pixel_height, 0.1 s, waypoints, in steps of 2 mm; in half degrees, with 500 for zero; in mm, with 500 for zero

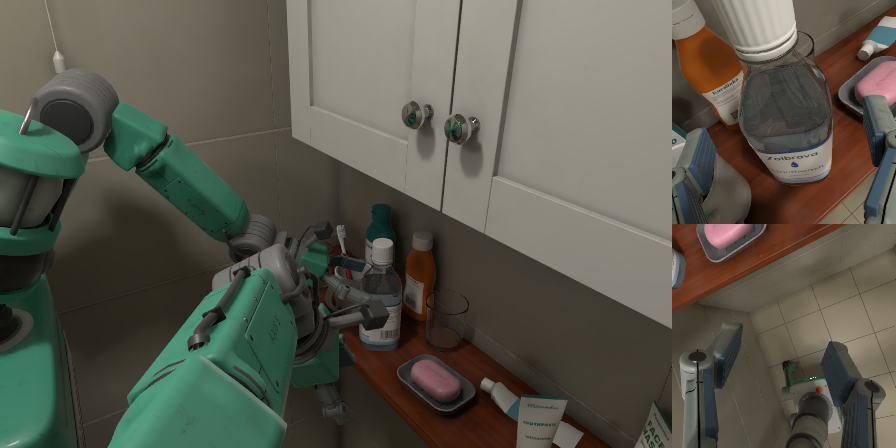R 10 456 474, 37 87 33, -1 36 -93, 62. L 50 502 783, 91 41 2, 3 0 -100, 102. Camera 1764, 0 44 90, 100 0 0

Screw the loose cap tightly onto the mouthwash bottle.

R344385654500500500499 L320258656500509471499
